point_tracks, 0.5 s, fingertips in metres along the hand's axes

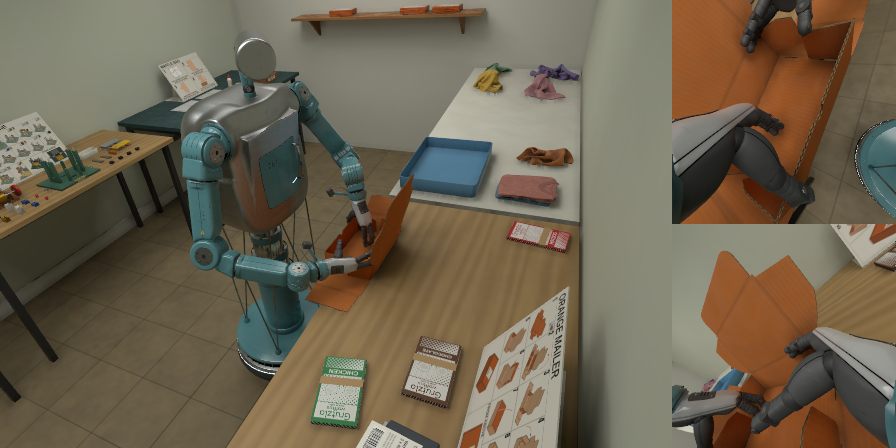R 67 76 1384, 42 -50 76, 91 27 -32, 96, tips 15 -12 123, 21 106 124, 7 107 125. L 78 29 1553, -12 61 78, -55 -70 46, 96, tips 16 8 123, 21 -106 124, 4 -105 126. Base. Camera 1686, -9 -83 -55
0: (340.3, 268.2, 1.293)
1: (339.4, 241.5, 1.403)
2: (372.6, 252.1, 1.365)
3 thumb: (0.015, -0.012, 0.123)
4 index: (0.021, 0.106, 0.124)
5 middle: (0.007, 0.107, 0.125)
10: (362.4, 209.9, 1.459)
11: (347.6, 219.9, 1.579)
12: (366.1, 242.6, 1.526)
13 thumb: (0.016, 0.008, 0.123)
14 index: (0.021, -0.106, 0.124)
15 middle: (0.004, -0.105, 0.126)
base: (0.000, 0.000, 0.000)

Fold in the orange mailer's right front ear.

0: (337.5, 274.1, 1.312)
1: (336.9, 250.4, 1.428)
2: (369.3, 254.0, 1.376)
5 middle: (0.000, 0.105, 0.126)
10: (363.4, 213.8, 1.468)
11: (347.5, 221.5, 1.588)
12: (365.5, 245.2, 1.541)
13 thumb: (0.015, 0.006, 0.123)
15 middle: (0.003, -0.123, 0.123)
